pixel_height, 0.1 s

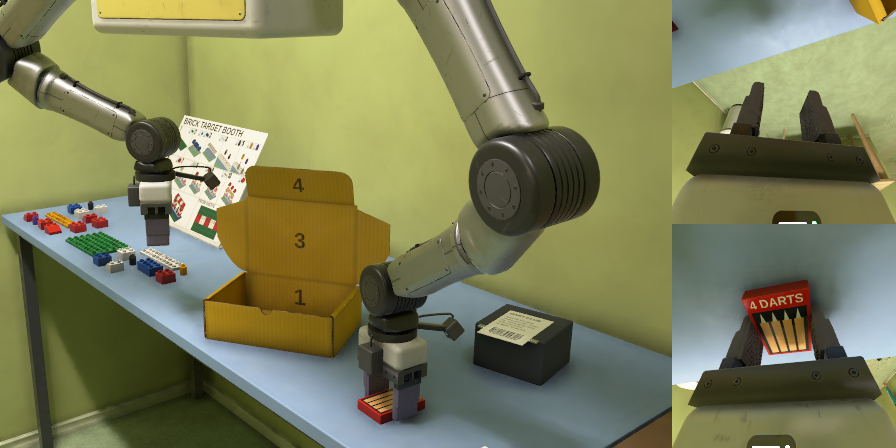R 82 541 989, 0 100 0, 56 0 -83, 54. L -318 392 1316, -1 100 0, 20 0 -98, 44. Base. Camera 556, 0 27 96, 100 -1 0

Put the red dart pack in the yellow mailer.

R390378047500500500495 L157234164 B500500500
